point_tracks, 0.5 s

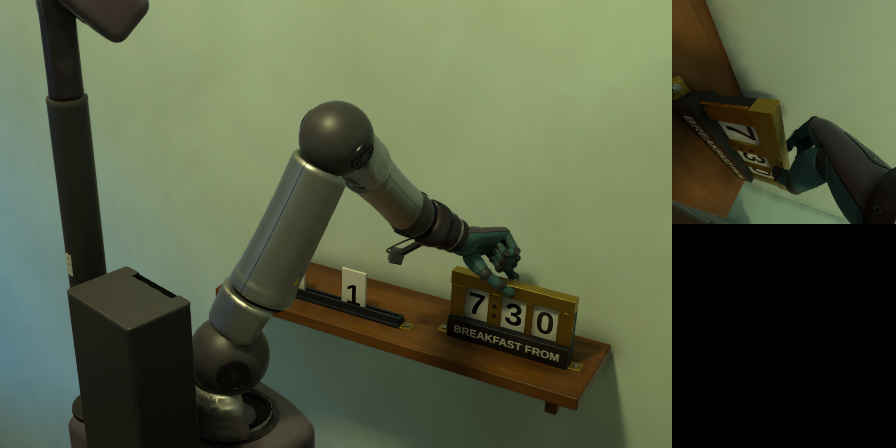R 304 107 1682, 64 77 -6, 51 -37 78, 8, tips 15 30 124, 15 62 125, 7 45 63, -10 43 56, -22 42 51. Camera 935, 0 -90 -43
0: (466.0, 231.9, 1.689)
1: (508.0, 288.7, 1.671)
2: (514.0, 281.8, 1.693)
3: (0.015, 0.030, 0.124)
4: (0.015, 0.062, 0.125)
5: (0.007, 0.045, 0.063)
6: (-0.010, 0.043, 0.056)
7: (-0.022, 0.042, 0.051)

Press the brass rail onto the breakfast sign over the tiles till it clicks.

0: (465.7, 236.4, 1.691)
1: (508.4, 292.1, 1.677)
2: (512.7, 287.3, 1.692)
3: (0.020, 0.063, 0.110)
4: (0.021, 0.032, 0.111)
7: (-0.021, 0.042, 0.051)
